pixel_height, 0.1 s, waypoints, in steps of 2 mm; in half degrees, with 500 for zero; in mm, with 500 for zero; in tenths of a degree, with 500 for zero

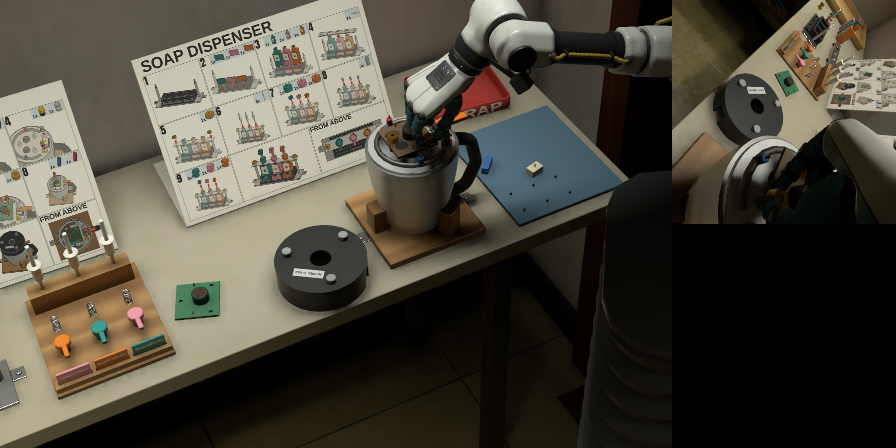R 64 1147 1361, -9 98 19, -89 1 -45, 2, tips 17 36 124, 16 62 125, 6 44 70, -10 40 62, -21 40 56. Base. Camera 2150, -5 70 71, 100 7 0

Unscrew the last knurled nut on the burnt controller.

R429134501500471500498t499511496i502488496m500500498r500500499l500500498 B500500500
